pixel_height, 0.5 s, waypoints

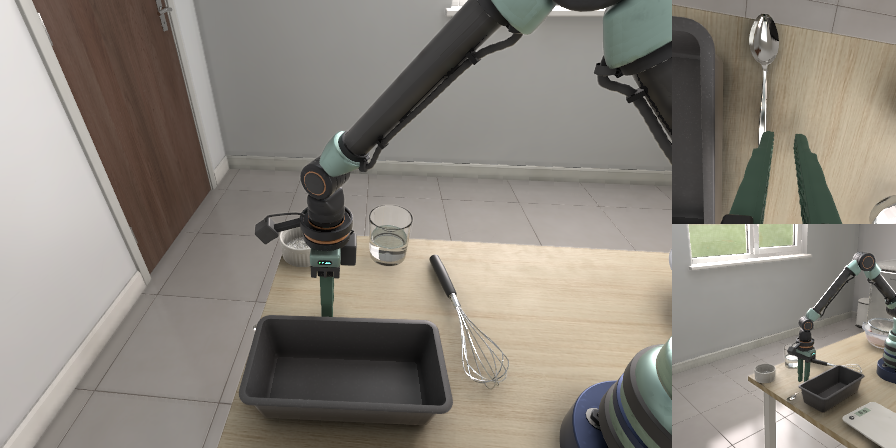R -19 453 399, -2 100 1, 4 -1 100, 20. Camera 489, -1 60 80, 100 1 0

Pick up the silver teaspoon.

R309315032497496495500
